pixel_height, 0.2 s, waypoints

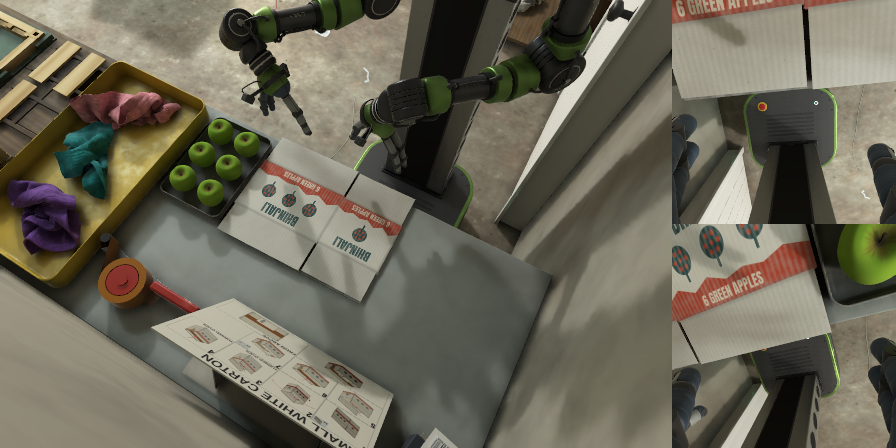R -130 937 745, 19 97 -17, -71 26 66, 126, tips 0 -75 146, 12 74 147, -12 74 147. L 93 964 669, 4 100 -3, -76 5 64, 126, tips 0 75 145, 12 -74 147, -12 -74 147. Base. Camera 1062, -1 90 44, 100 1 0

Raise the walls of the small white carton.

R287116126500500500500t500500500i500500500m500500500 L377148098500500500500 B519496525
